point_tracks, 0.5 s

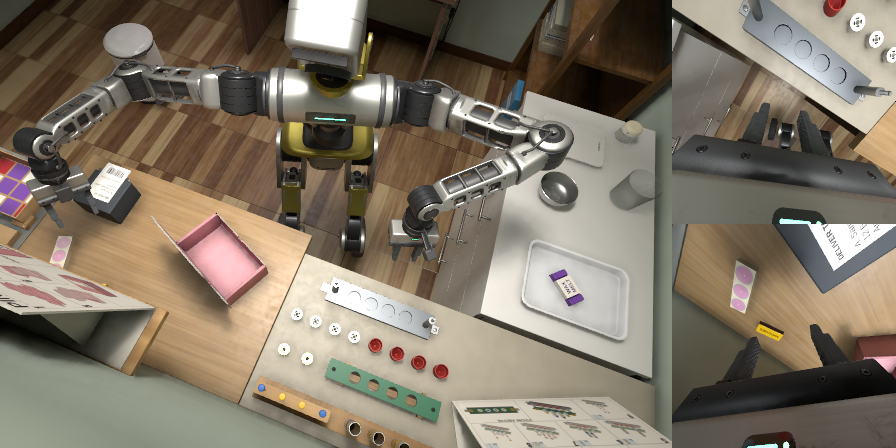R -653 -22 962, -5 72 70, 74 -44 51, 70. L 177 82 983, -7 61 79, -100 -5 -5, 40. Base. Camera 1057, 6 -42 -91
0: (54.2, 176.1, 0.879)
1: (56.2, 222.1, 0.940)
2: (95.1, 206.9, 0.985)
10: (414.4, 226.7, 0.888)
11: (392.2, 254.3, 0.982)
12: (415.0, 255.3, 0.985)
base: (0.000, 0.000, 0.000)

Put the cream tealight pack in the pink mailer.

0: (27.2, 201.7, 0.915)
1: (31.0, 237.8, 0.991)
2: (67.5, 237.9, 0.998)
10: (414.3, 226.8, 0.888)
11: (392.2, 254.3, 0.982)
12: (415.0, 255.3, 0.985)
